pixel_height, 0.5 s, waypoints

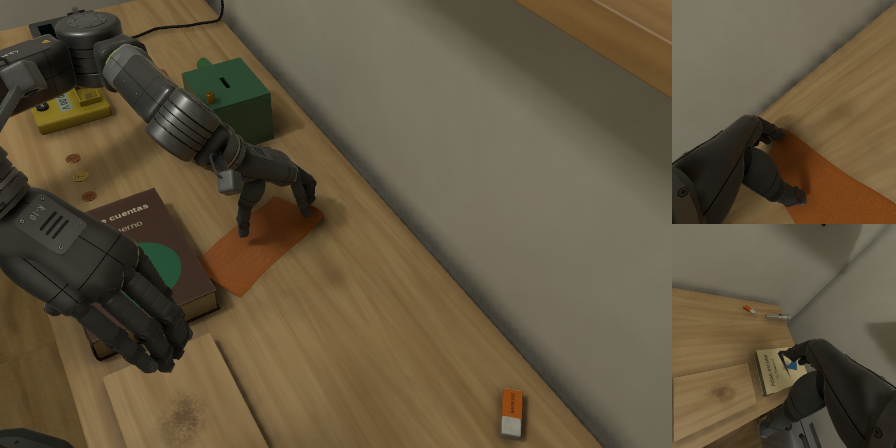R -188 456 356, 0 100 0, 96 0 -28, 96, tips 15 -12 123, 21 106 124, 4 106 125, -13 107 122, -28 104 102. L -91 692 728, 0 100 1, -88 1 -47, 86, tips 15 5 124, 21 -95 127, 4 -98 125, -12 -99 121, -27 -99 105. Camera 726, 0 70 72, 100 0 0

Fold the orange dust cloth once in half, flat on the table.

R114318270 L279226014500500500501t500500500i500495498m499500500r500500500l500500500
